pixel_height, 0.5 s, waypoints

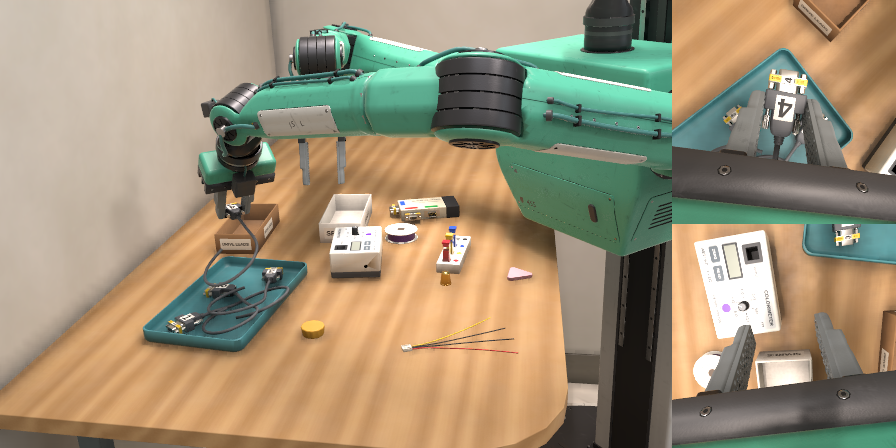R -49 405 1295, -2 96 -26, -100 -1 6, 50. L -197 414 1192, -22 84 49, 91 1 41, 32. Base. Camera 557, -2 36 93, 100 7 0

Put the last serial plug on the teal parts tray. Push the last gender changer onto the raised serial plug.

R327177142500504499500 L228241076501495501468 B500500500
